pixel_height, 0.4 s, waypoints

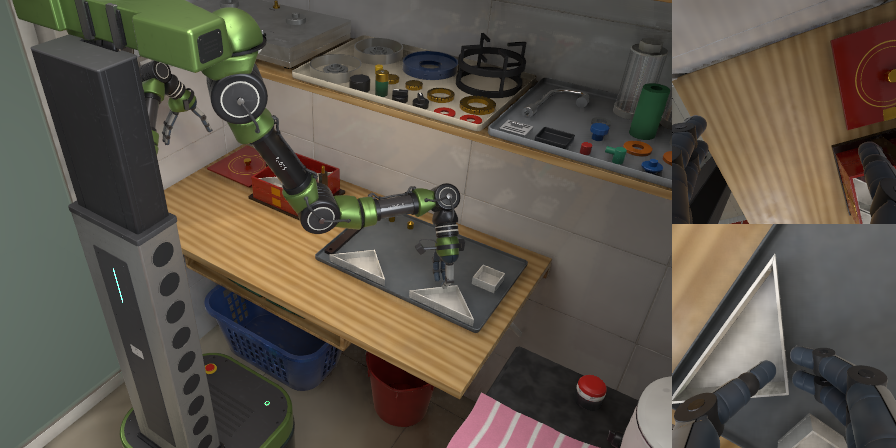R 289 1126 1279, 0 100 0, -16 0 99, 13, tips 0 -16 145, 12 14 146, -12 14 146. L -495 946 1806, 0 100 0, 86 0 52, 126, tips 0 75 145, 12 -74 147, -12 -74 147. Base. Camera 1183, 0 59 81, 100 1 0

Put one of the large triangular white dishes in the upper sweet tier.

R441286029500500500499t500500500i500499500m500500500 L187133237500500500500 B500500500
